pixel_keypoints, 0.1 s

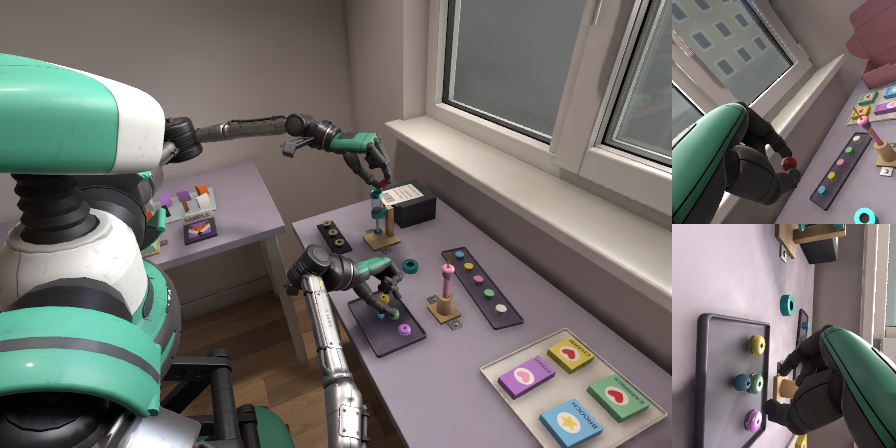R 116 159 722, 67 71 20, 39 -57 72, 17, tips 15 24 124, 15 69 125, 7 43 74, -10 40 66, -21 39 60. L 99 -92 759, 58 78 24, -68 30 67, 5, tips 15 -32 124, 16 -59 125, 7 -45 63, -10 -43 56, -22 -42 51. Base. Camera 603, -11 -81 -57

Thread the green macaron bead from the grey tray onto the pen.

R517555507552625507557605507t500500500i500500500m500500501r500500501l500500500 L513364500542437497548432502t501486496i502514495m500500500r500500500l500500500 B500500500
